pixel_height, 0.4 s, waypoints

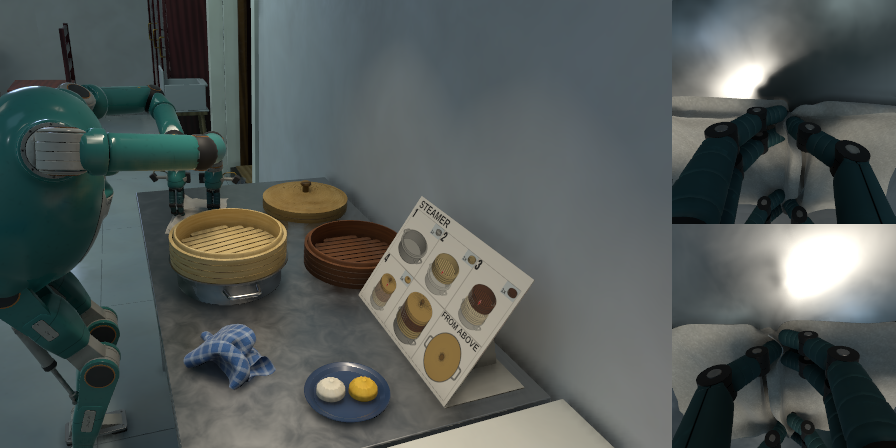R -354 747 1665, 1 100 0, 6 0 -100, 0, tips 0 -11 145, 12 3 146, -12 3 146. L -469 747 1656, 0 100 0, -5 0 100, 0, tips 0 9 145, 12 -5 146, -12 -4 146. Base. Camera 764, 2 42 91, 100 -6 0

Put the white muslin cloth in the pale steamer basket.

R214200056500500500501t500527485i500480489m500480489 L178199056500500500500t500474485i500520490m500520489
